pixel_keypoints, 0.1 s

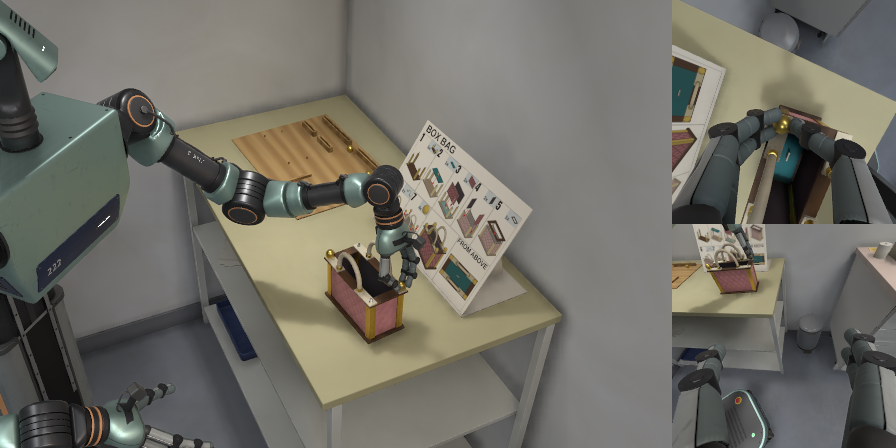R -254 327 1250, 73 11 68, 53 54 -66, 126, tips 0 -75 146, 12 74 147, -12 74 147. L 141 127 1628, 19 87 45, -69 44 -57, 10, tips 0 14 144, 12 -10 145, -12 -16 147. Base. Camera 1251, 1 -78 -62

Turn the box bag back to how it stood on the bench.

R283796500332745500366837500i500500500m500500500 L559509505565583508570575505t500480490i500513494m500522490 B500500500
